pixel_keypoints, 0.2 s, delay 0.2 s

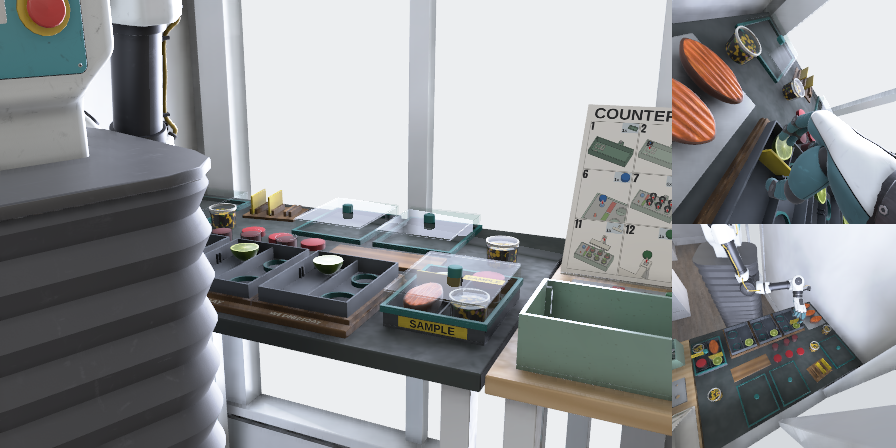R -332 4 1325, 31 93 18, 43 -30 85, 56, tips 15 11 124, 23 82 125, 6 82 125, -10 41 66, -22 39 59. Base. Camera 439, -2 -96 -28

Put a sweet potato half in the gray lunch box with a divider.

R286386517284490523314472525t500500500i500500500m500500500r500500500l500500500 B500500500
